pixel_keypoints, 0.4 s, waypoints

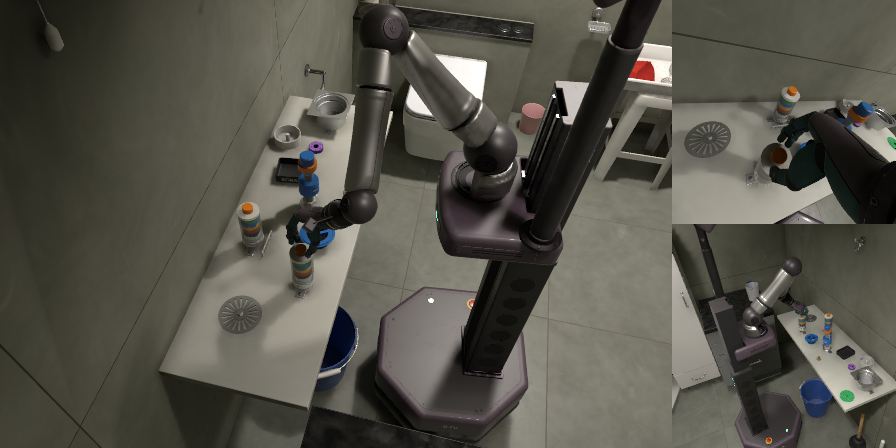R -82 52 1360, -23 74 63, -63 -60 49, 38, tips 15 20 125, 24 73 125, 7 73 125, -10 40 65, -22 39 59. Base. Camera 2070, 0 -63 -77

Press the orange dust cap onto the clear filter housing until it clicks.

R479484483t500500500i500500500m500500500r500500500l500499500 B500500500
